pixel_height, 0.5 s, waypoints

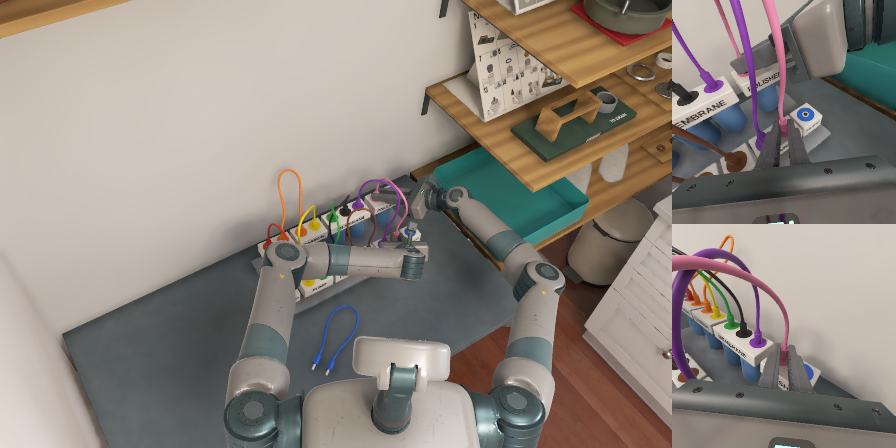R 171 1415 1242, -83 38 40, 44 0 90, 13. L 230 1489 1139, -2 61 79, 100 0 2, 13. Base. Camera 1559, 3 78 62, 100 -3 0

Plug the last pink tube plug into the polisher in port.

R377193145500500500515 L395237069500500500515 B500500500
